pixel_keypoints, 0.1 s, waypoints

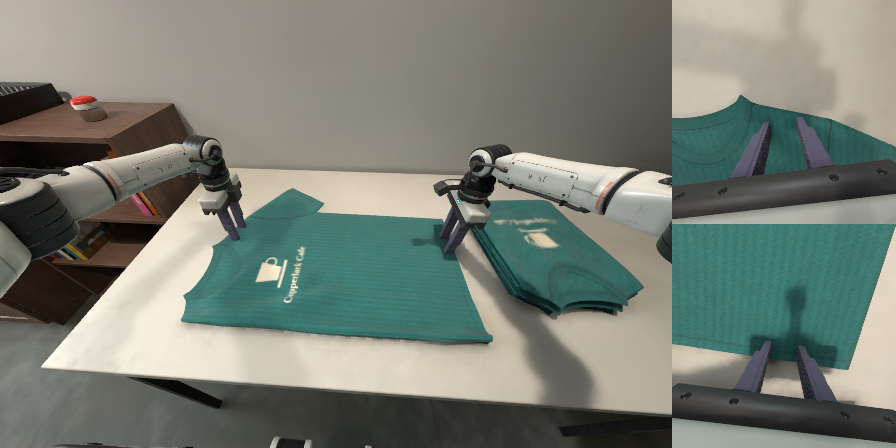R 323 53 651, 0 72 70, 7 -70 71, 42. L -299 19 685, 0 71 70, 7 -70 71, 42. Base. Camera 508, 0 -71 -70

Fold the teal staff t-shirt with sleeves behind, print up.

R625479500612538500606514500 L389462500406497500398519501 B499500500
